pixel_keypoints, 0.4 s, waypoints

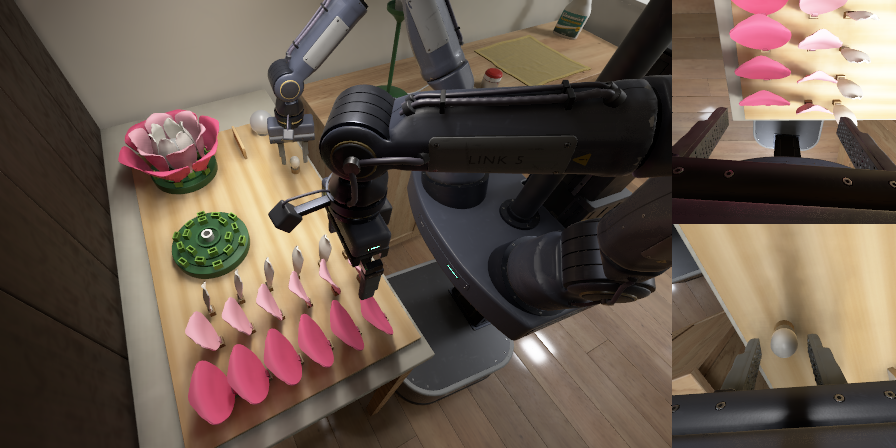R -112 -177 906, -2 59 80, -99 11 -10, 46. L 21 48 496, -1 59 80, -36 -75 55, 110. Base. Camera 684, 2 -59 -80

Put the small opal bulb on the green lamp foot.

R454346503468400502448403503 L519469499497497500531604500
